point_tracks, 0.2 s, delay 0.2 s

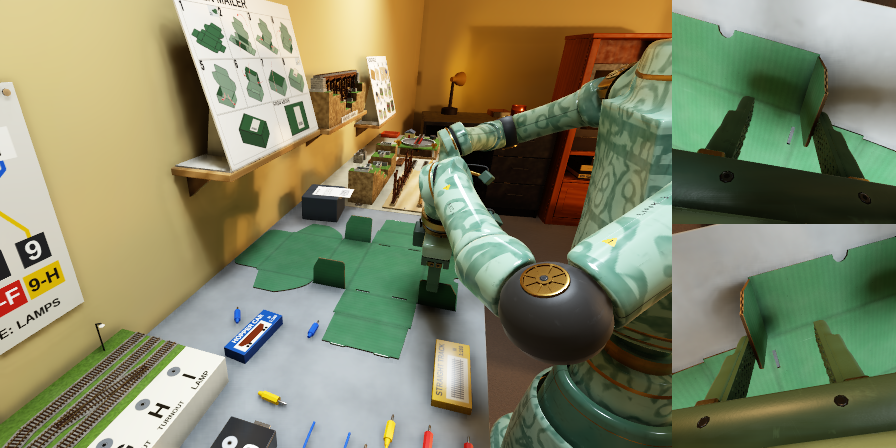R 259 12 913, -10 98 14, -30 11 -95, 55. L 192 96 732, 8 76 64, -31 63 -71, 55. Base. Camera 465, 1 -91 -42
0: (448.4, 178.5, 0.895)
1: (441.9, 226.2, 0.948)
2: (441.0, 230.0, 0.877)
10: (439.8, 225.5, 0.655)
11: (431.1, 286.7, 0.705)
12: (436.0, 258.9, 0.759)
base: (0.000, 0.000, 0.000)

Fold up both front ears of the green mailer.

0: (447.4, 186.2, 0.884)
1: (440.2, 237.2, 0.911)
2: (440.1, 236.0, 0.847)
10: (440.5, 227.7, 0.678)
11: (433.2, 278.2, 0.749)
12: (437.8, 251.7, 0.788)
